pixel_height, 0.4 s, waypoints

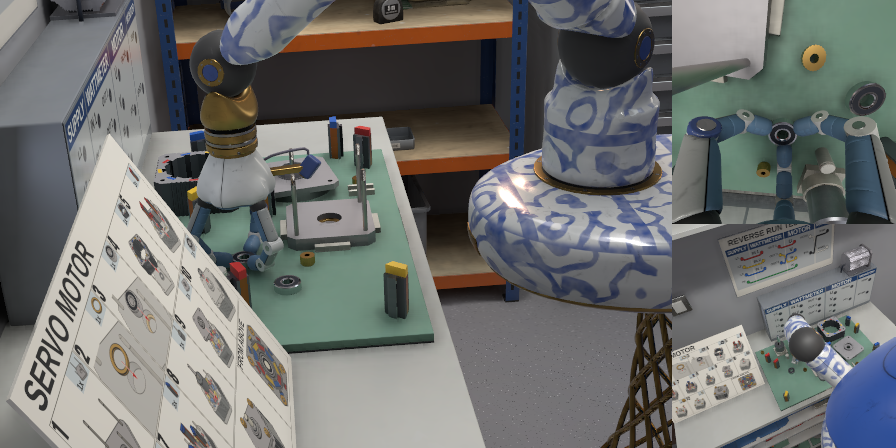R -141 569 1091, 0 100 0, -29 0 -96, 26, tips 0 -23 131, 18 10 131, -18 11 131. Base. Camera 583, -2 43 90, 100 5 0

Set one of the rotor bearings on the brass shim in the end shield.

R243260017500500500485t500508495i489494493m511493492
